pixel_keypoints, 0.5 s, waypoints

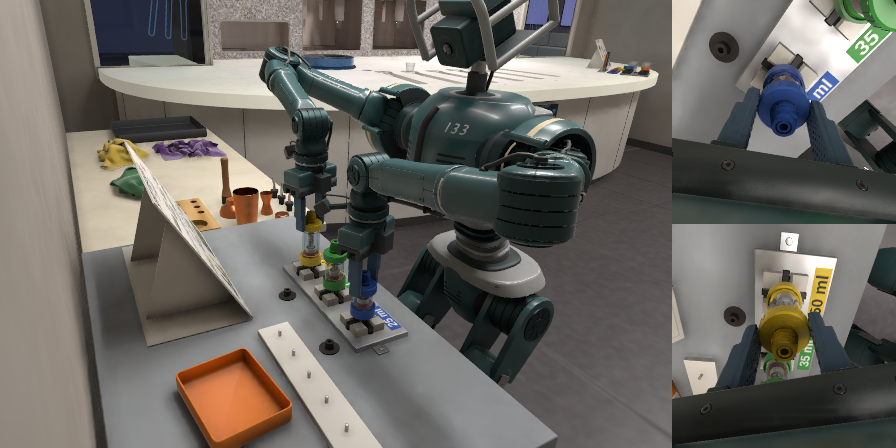R -55 -5 1028, -3 91 41, 68 -28 68, 45. L 50 107 865, -3 91 40, 59 -31 74, 45. Base. Camera 548, 3 -91 -41

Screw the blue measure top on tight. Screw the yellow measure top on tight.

R474415499461493528485500469 L530496499541590465512584534 B500500500
